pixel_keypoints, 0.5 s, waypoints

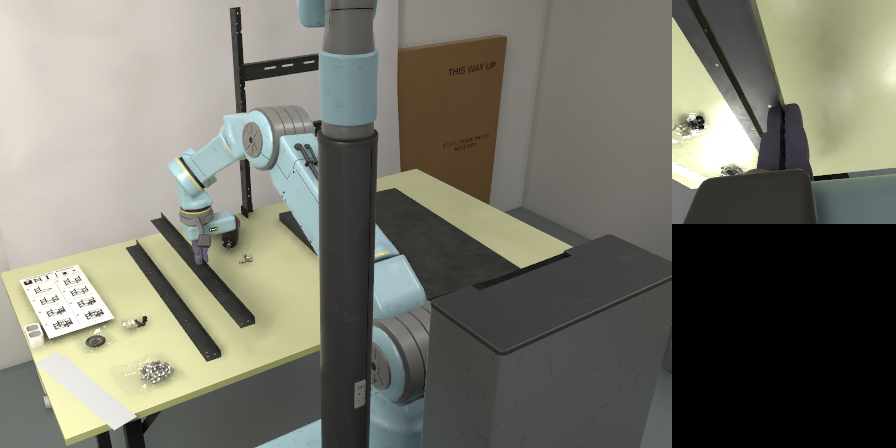R -286 71 1458, 0 90 44, 85 -23 47, 2. Base. Camera 1539, 0 -90 -44

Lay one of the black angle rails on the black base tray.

R399461487400540489407537487
